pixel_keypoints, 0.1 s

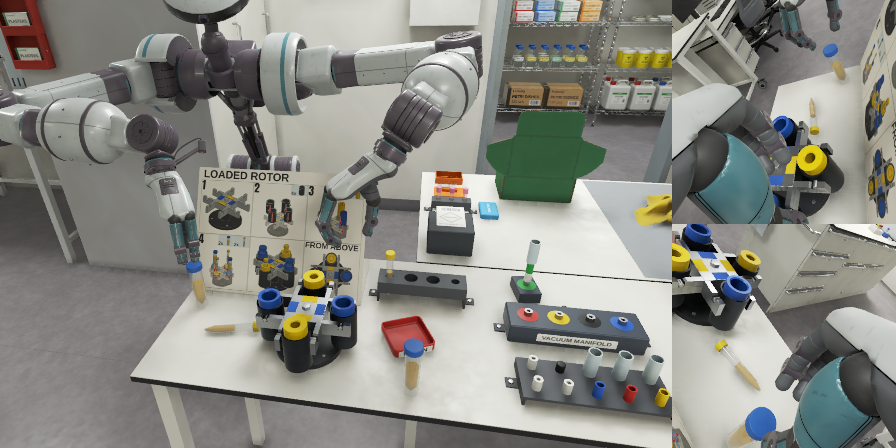R -324 52 1011, 3 87 49, 37 44 -82, 44, tips 21 25 153, 30 90 155, 5 90 155. L 29 15 930, 3 87 49, 94 -19 27, 51, tips 22 -22 153, 30 -93 154, 5 -93 155. Base. Camera 698, -3 -87 -50

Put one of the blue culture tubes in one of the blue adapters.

R342464501351527499354546505t500500500i500501500m500500500 L512428500532504501496515499t500500500i500500500m500500500 B500500500
